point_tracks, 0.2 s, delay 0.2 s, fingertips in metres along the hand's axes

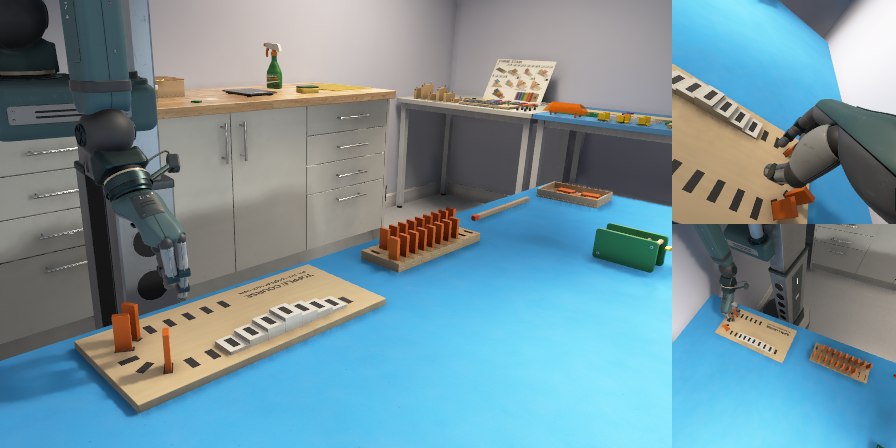R -226 86 807, 9 93 37, 59 25 -77, 17, tips 15 24 124, 15 69 126, 6 43 74. Base. Camera 433, 2 -95 -31
0: (156.7, 204.3, 0.763)
1: (169.0, 280.3, 0.821)
2: (179.1, 289.0, 0.793)
3 thumb: (0.015, 0.024, 0.124)
4 index: (0.015, 0.069, 0.126)
5 middle: (0.006, 0.043, 0.074)
base: (0.000, 0.000, 0.000)

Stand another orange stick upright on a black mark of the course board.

0: (156.6, 205.2, 0.762)
1: (172.4, 280.0, 0.822)
2: (181.4, 289.0, 0.793)
3 thumb: (0.015, 0.024, 0.125)
5 middle: (0.006, 0.044, 0.074)
